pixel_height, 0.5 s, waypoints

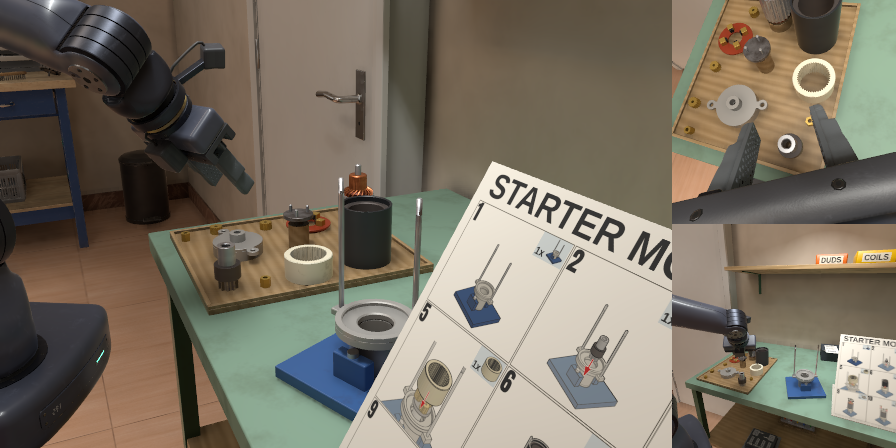R -138 229 775, 41 75 52, 79 0 -62, 47. Camera 394, 0 35 94, 100 1 0

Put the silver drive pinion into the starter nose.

R211224106498496502493
